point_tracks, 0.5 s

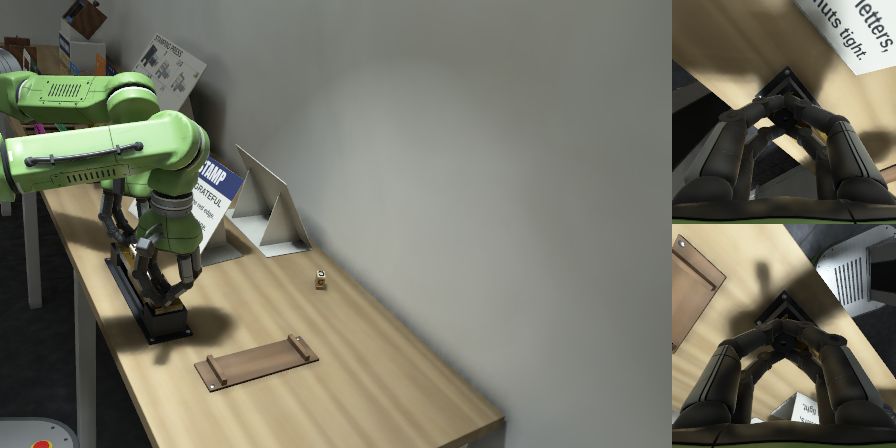R -270 110 900, -18 89 43, -97 -23 7, 0, tips 19 -7 146, 18 4 146, -18 6 146, -18 -5 145. L -381 20 1041, -18 88 43, 97 23 -6, 0, tips 19 6 145, 18 -6 146, -18 -4 146, -18 7 146. Base. Camera 600, 18 -89 -43
0: (169.4, 225.3, 0.849)
1: (171.2, 293.4, 0.900)
2: (159.3, 290.5, 0.901)
3: (0.019, -0.007, 0.146)
4: (0.018, 0.004, 0.146)
5: (-0.018, 0.006, 0.146)
6: (-0.018, -0.005, 0.145)
10: (129.6, 173.8, 0.990)
11: (133.2, 235.1, 1.041)
12: (122.9, 232.6, 1.042)
13: (0.019, 0.006, 0.145)
14: (0.018, -0.006, 0.146)
15: (-0.018, -0.004, 0.146)
16: (-0.018, 0.007, 0.146)
base: (0.000, 0.000, 0.000)

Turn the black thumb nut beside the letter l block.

0: (169.7, 224.6, 0.849)
1: (165.0, 295.0, 0.891)
2: (165.6, 287.9, 0.909)
3: (0.018, 0.006, 0.140)
4: (0.018, -0.013, 0.136)
5: (-0.018, -0.012, 0.137)
6: (-0.018, 0.011, 0.137)
10: (129.6, 173.1, 0.990)
11: (127.5, 235.9, 1.033)
12: (128.5, 230.7, 1.050)
13: (0.019, -0.006, 0.140)
14: (0.018, 0.012, 0.136)
15: (-0.018, 0.012, 0.136)
16: (-0.018, -0.012, 0.137)
